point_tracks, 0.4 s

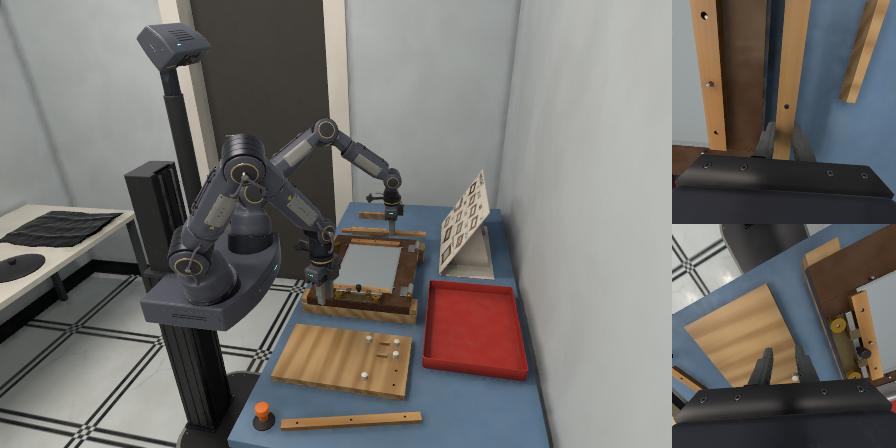R -31 214 1286, 6 89 44, 56 -40 73, 31. L 226 29 1755, 6 89 45, 21 -45 86, 23. Base. Camera 907, -5 -89 -45
0: (321.4, 260.7, 1.233)
1: (319.6, 300.3, 1.268)
2: (329.5, 291.3, 1.305)
10: (391.2, 202.9, 1.701)
11: (391.8, 227.6, 1.774)
12: (390.7, 232.7, 1.737)
base: (0.000, 0.000, 0.000)

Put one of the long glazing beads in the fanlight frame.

0: (321.5, 260.6, 1.233)
1: (319.6, 300.1, 1.268)
2: (329.5, 291.2, 1.305)
10: (392.2, 199.4, 1.650)
11: (393.3, 225.9, 1.716)
12: (390.8, 229.4, 1.692)
